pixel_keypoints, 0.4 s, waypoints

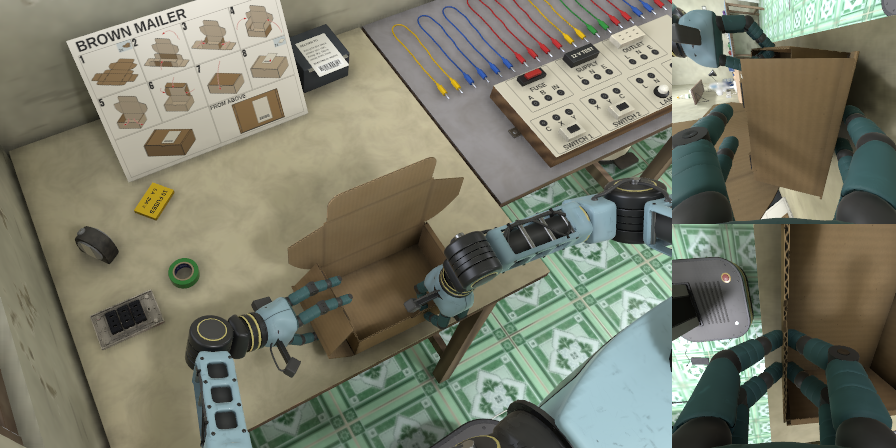R 178 150 1126, -11 44 89, -47 -82 34, 0, tips 18 -6 130, 19 7 131, -19 6 130, -19 -6 130. L -17 146 1080, 80 -17 58, -37 62 69, 102, tips 18 62 132, 19 -56 133, -19 -56 133, -19 61 132. Base. Camera 1098, 3 -51 -86

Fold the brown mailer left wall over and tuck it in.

R613593505599633505594619505t500522487i500466475m500467476r500533476 L457629504493638501519598540t500484500i500516500m500517500r500479500
